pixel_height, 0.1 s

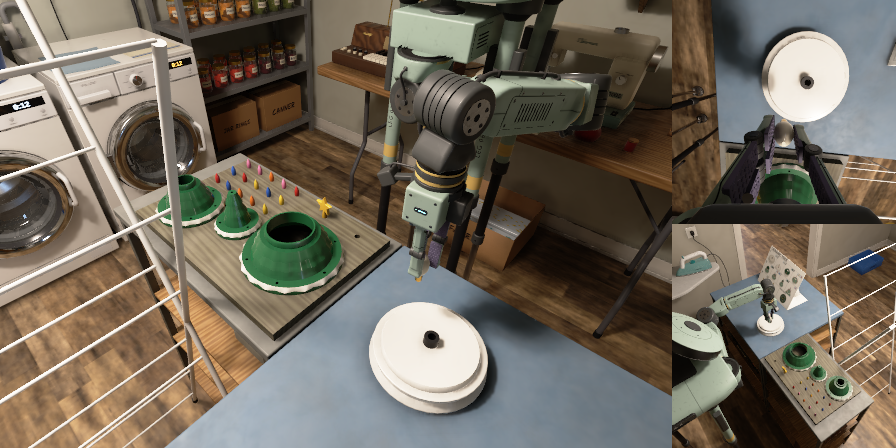R 134 430 438, -1 100 0, -59 0 -81, 23. Base. Camera 591, 0 63 77, 100 -1 0

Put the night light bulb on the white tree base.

R425262167500490500494 B500500500
